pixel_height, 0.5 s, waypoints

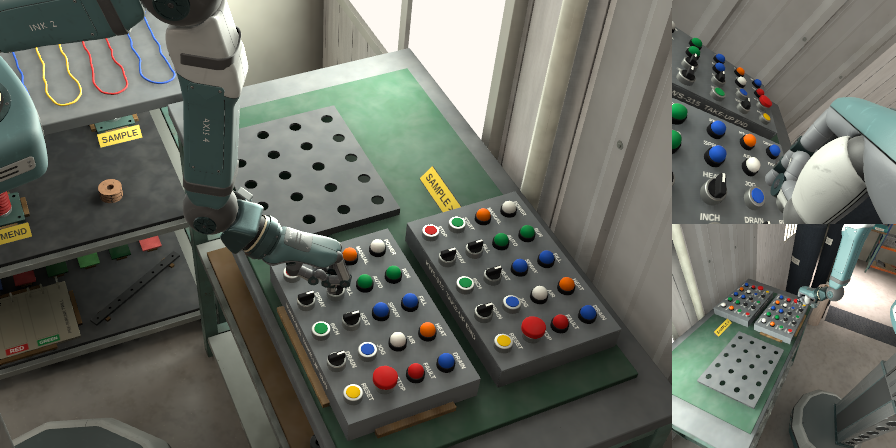R 17 1110 928, 29 96 -4, 95 -29 -11, 0, tips 21 44 80, 17 47 124, 6 44 74. Camera 1276, 2 72 69, 100 -2 0

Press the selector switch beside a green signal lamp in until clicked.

R335270120501484500500t500501500i500501501m500500501
